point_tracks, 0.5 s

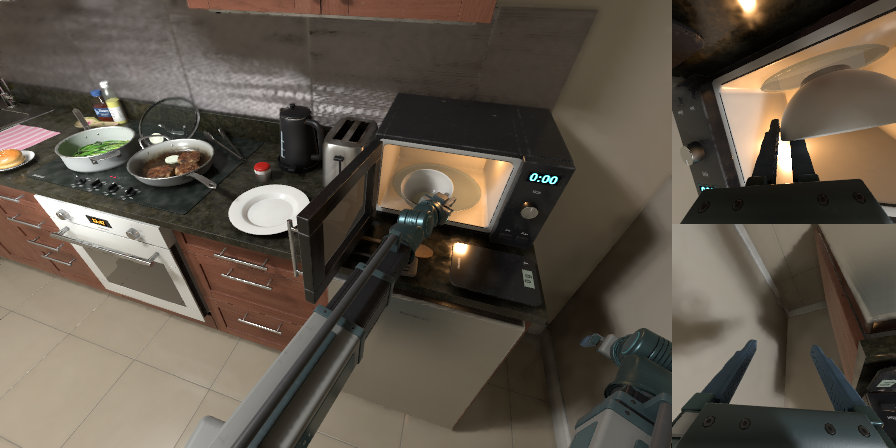R 593 289 679, 42 36 83, -68 -48 55, 80. L 323 -73 897, 59 -30 75, -76 -53 38, 13. Camera 1581, 0 -75 -66
0: (627.7, 356.2, 0.579)
1: (636.1, 373.4, 0.652)
2: (582.4, 340.4, 0.707)
10: (433.0, 208.6, 0.807)
11: (442.8, 194.7, 0.903)
12: (453.1, 200.4, 0.890)

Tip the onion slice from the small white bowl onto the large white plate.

0: (627.9, 356.2, 0.579)
1: (636.2, 373.5, 0.652)
2: (582.5, 340.4, 0.707)
10: (420.6, 228.2, 0.748)
11: (434.5, 212.2, 0.842)
12: (441.1, 216.2, 0.834)
